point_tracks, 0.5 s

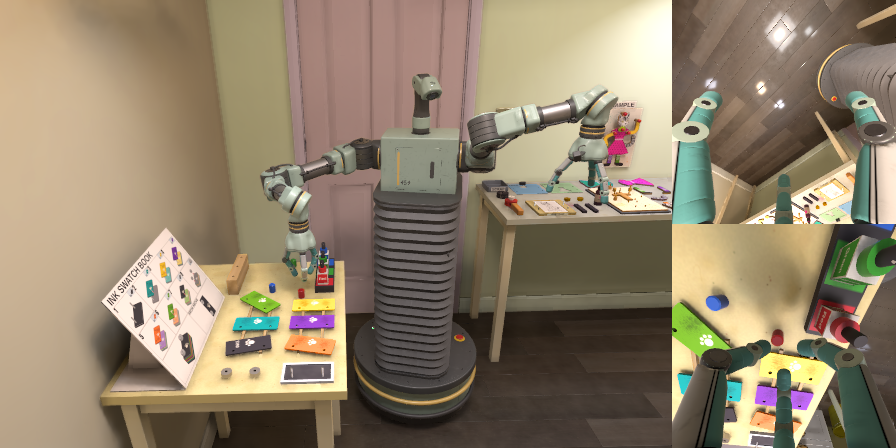R -103 153 1417, 5 91 40, 95 9 -30, 36, tips 0 -26 147, 23 13 147, -22 13 146. L 690 -97 1282, 4 92 40, -97 -7 25, 142, tips 0 82 147, 71 -41 147, -71 -41 147. Base. Camera 777, -4 -92 -39
0: (298.9, 237.4, 1.369)
1: (293.7, 271.1, 1.425)
2: (310.3, 273.2, 1.408)
3: (0.000, -0.026, 0.147)
4: (0.023, 0.013, 0.147)
5: (-0.022, 0.013, 0.146)
10: (588.1, 146.5, 1.234)
11: (549.2, 187.1, 1.301)
12: (612.6, 189.9, 1.262)
13: (0.000, 0.082, 0.147)
14: (0.071, -0.041, 0.147)
15: (-0.071, -0.041, 0.147)
base: (0.000, 0.000, 0.000)

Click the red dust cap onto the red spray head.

0: (296.8, 246.9, 1.375)
1: (290.9, 281.2, 1.426)
2: (308.4, 281.6, 1.419)
4: (0.023, 0.013, 0.146)
5: (-0.022, 0.013, 0.147)
10: (588.2, 146.4, 1.234)
11: (549.3, 187.0, 1.302)
12: (612.6, 189.7, 1.262)
